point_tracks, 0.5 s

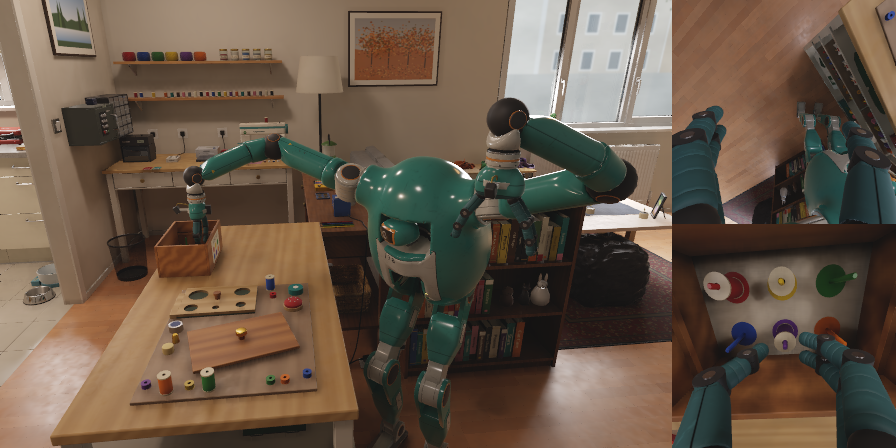R -481 61 1553, -1 94 33, -7 -33 94, 33, tips 0 -26 146, 12 24 147, -12 25 147. L 312 29 869, 1 94 34, -82 -19 54, 126, tips 0 75 145, 12 -74 147, -12 -74 147. Base. Camera 662, -1 -94 -34
0: (196.5, 207.8, 1.513)
1: (197.9, 242.9, 1.528)
2: (201.2, 237.3, 1.578)
3: (0.000, -0.026, 0.146)
4: (0.012, 0.024, 0.147)
5: (-0.012, 0.025, 0.147)
10: (499.1, 178.8, 0.828)
11: (456.1, 230.2, 0.908)
12: (530.8, 245.6, 0.830)
13: (0.000, 0.075, 0.145)
14: (0.012, -0.074, 0.147)
15: (-0.012, -0.074, 0.147)
base: (0.000, 0.000, 0.000)

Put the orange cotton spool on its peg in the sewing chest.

0: (186.9, 194.0, 1.414)
1: (189.0, 231.8, 1.426)
2: (196.2, 225.8, 1.481)
3: (0.000, -0.028, 0.145)
4: (0.012, 0.026, 0.147)
5: (-0.012, 0.028, 0.147)
10: (499.2, 178.8, 0.828)
11: (456.1, 230.3, 0.908)
12: (530.9, 245.6, 0.830)
